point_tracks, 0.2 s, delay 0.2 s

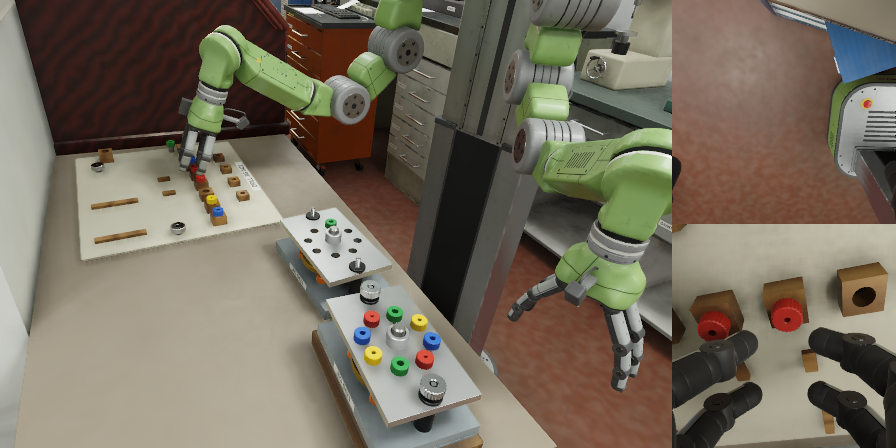R -317 -134 1015, -39 82 41, 28 53 -80, 29, tips 18 -22 146, 18 23 147, -18 23 146, -18 -22 147. L 319 157 631, -7 84 54, -64 -45 63, 126, tips 18 74 147, 18 -74 147, -18 -74 147, -18 74 147. Base. Camera 520, 7 -84 -53
0: (205.4, 111.6, 0.966)
1: (190.2, 157.3, 1.035)
2: (190.9, 166.9, 0.996)
3: (0.018, -0.022, 0.146)
4: (0.018, 0.023, 0.147)
5: (-0.018, 0.023, 0.146)
6: (-0.018, -0.022, 0.147)
10: (602.1, 268.5, 0.566)
11: (521.4, 307.6, 0.676)
12: (624.0, 372.9, 0.585)
13: (0.018, 0.074, 0.147)
14: (0.018, -0.074, 0.147)
15: (-0.018, -0.074, 0.147)
16: (-0.018, 0.074, 0.147)
base: (0.000, 0.000, 0.000)

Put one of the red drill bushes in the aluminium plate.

0: (206.0, 114.5, 0.968)
1: (190.5, 160.0, 1.037)
2: (191.2, 169.6, 0.998)
6: (-0.018, -0.023, 0.147)
10: (602.3, 268.5, 0.566)
11: (521.4, 307.7, 0.676)
12: (624.1, 373.0, 0.585)
